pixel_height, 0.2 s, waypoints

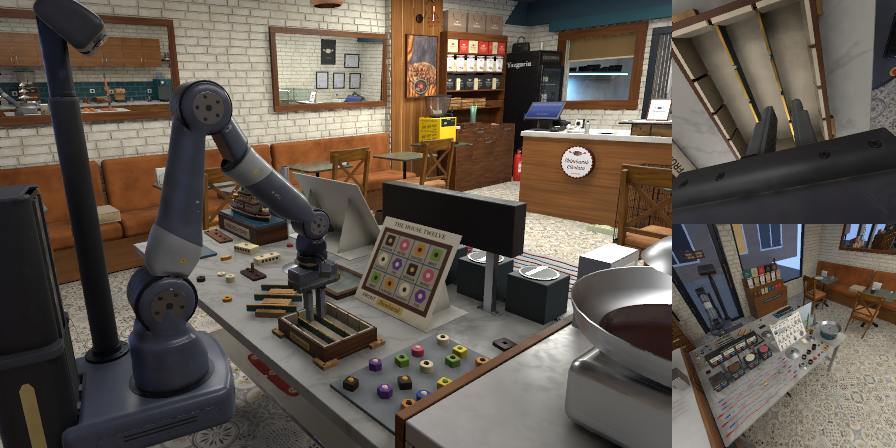R -64 493 1022, 0 100 0, -78 1 -63, 20. Base. Camera 561, -1 26 97, 100 3 0

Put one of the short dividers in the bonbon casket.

R296300078500469500500 B500499500
